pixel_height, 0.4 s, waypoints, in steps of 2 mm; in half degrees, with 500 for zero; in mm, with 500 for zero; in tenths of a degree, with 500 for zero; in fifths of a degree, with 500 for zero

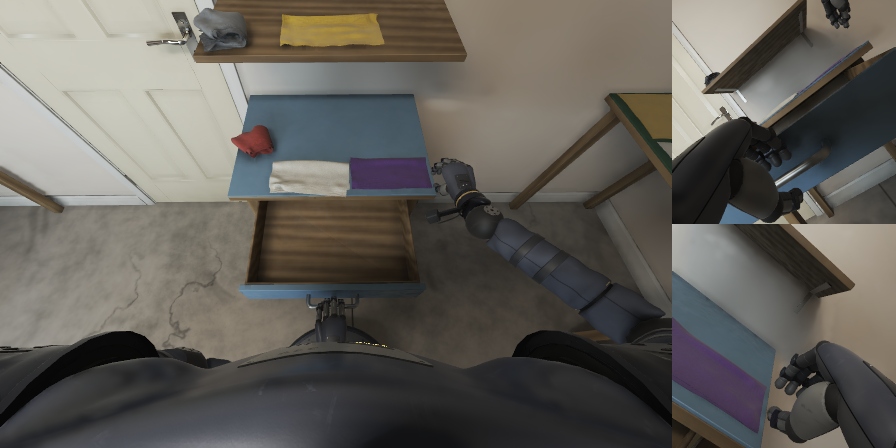R 285 589 460, -5 82 57, -8 -57 82, 22, tips 15 29 124, 21 65 125, 4 65 125, -13 66 121, -28 68 109. L 5 747 126, 0 74 67, 0 67 -74, 35, tips 15 -22 125, 21 -72 125, 4 -72 125, -12 -72 122, -27 -74 109. Base. Head 0 62. Camera 1478, 0 88 47, 100 0 0

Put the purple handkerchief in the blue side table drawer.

R436178444500500500500t500500500i500501500m500500500l500500500 L321307410481516501501t500500500m500500500r500500500l500500500
